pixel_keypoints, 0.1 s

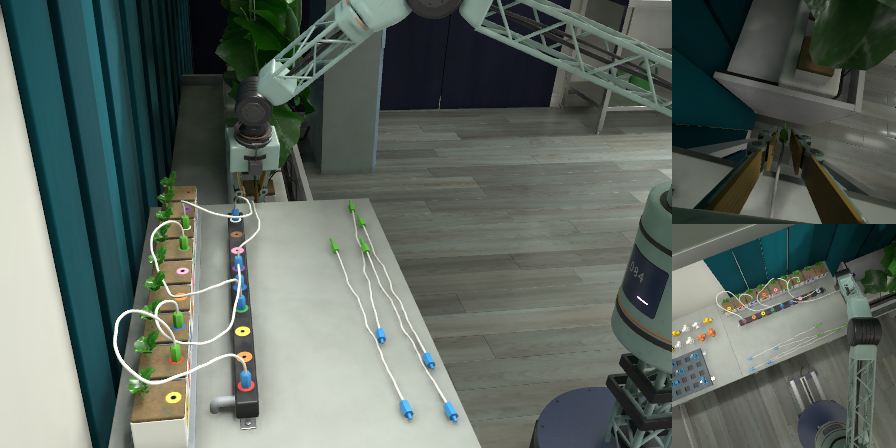R -227 -40 1702, -13 70 70, 96 -8 26, 25. Base. Camera 1583, 4 -87 -49

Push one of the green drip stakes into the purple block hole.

R415424500410477502417476498
